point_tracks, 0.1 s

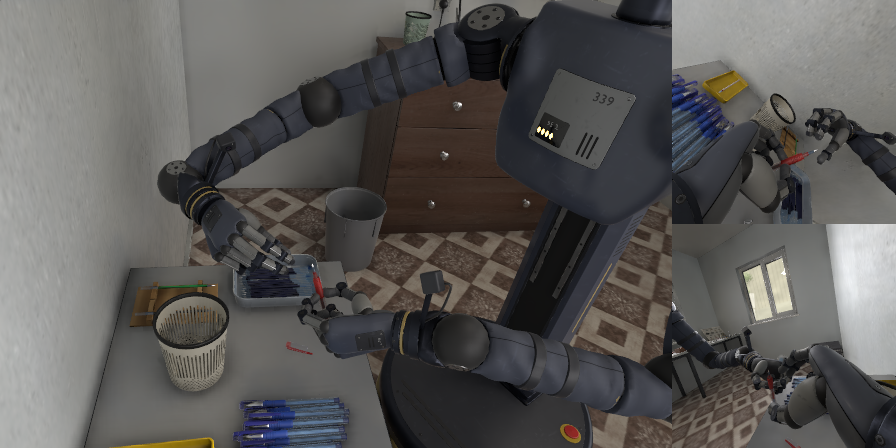R -81 49 724, 81 55 21, 10 21 -97, 47, tips 15 18 124, 23 78 126, 6 82 126, -10 40 66, -21 39 59. L -29 106 721, -53 -41 74, 83 -42 37, 0, tips 18 -35 106, 19 -55 108, 6 -44 64, -10 -42 58, -21 -41 52. Camera 1263, 10 -81 -58
0: (214.2, 211.3, 0.699)
1: (282.1, 249.2, 0.756)
2: (281.7, 261.4, 0.691)
3: (0.015, 0.018, 0.124)
4: (0.023, 0.078, 0.126)
5: (0.006, 0.082, 0.126)
6: (-0.010, 0.040, 0.066)
7: (-0.021, 0.039, 0.059)
10: (360.9, 339.6, 0.632)
11: (321.3, 289.7, 0.725)
12: (310.2, 295.9, 0.717)
13: (0.018, -0.035, 0.106)
14: (0.019, -0.055, 0.108)
15: (0.006, -0.044, 0.064)
16: (-0.010, -0.042, 0.058)
17: (-0.021, -0.041, 0.052)

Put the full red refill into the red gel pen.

0: (223.1, 211.9, 0.702)
1: (283.9, 256.2, 0.757)
2: (286.8, 264.5, 0.711)
3: (0.015, 0.027, 0.124)
4: (0.023, 0.066, 0.126)
5: (0.006, 0.069, 0.126)
7: (-0.022, 0.039, 0.060)
10: (362.0, 344.7, 0.628)
11: (322.7, 292.3, 0.720)
12: (311.2, 298.5, 0.713)
13: (0.019, -0.039, 0.105)
14: (0.020, -0.051, 0.106)
15: (0.006, -0.044, 0.065)
16: (-0.010, -0.042, 0.057)
17: (-0.022, -0.041, 0.052)
